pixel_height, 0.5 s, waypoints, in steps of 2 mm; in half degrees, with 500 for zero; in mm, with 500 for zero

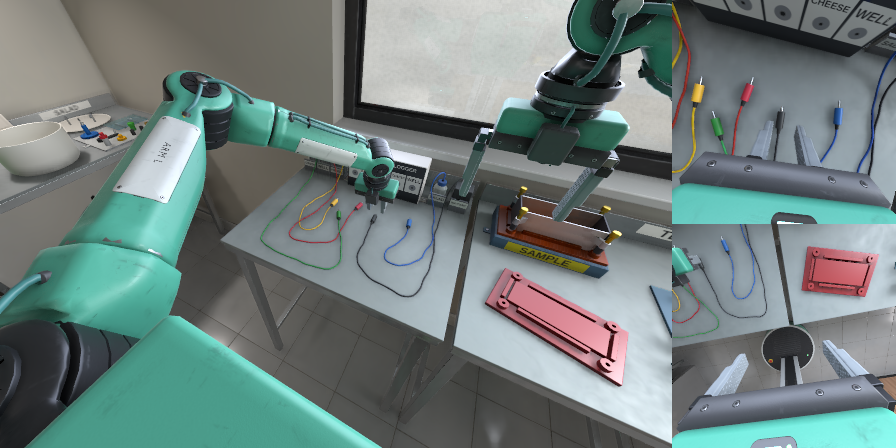R 246 222 288, 0 100 0, 88 0 -47, 110. L 122 501 605, 13 95 28, 91 0 -42, 32. Camera 1429, 0 69 73, 100 0 0

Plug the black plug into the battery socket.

R510197603500500500500 L375211452503500498500
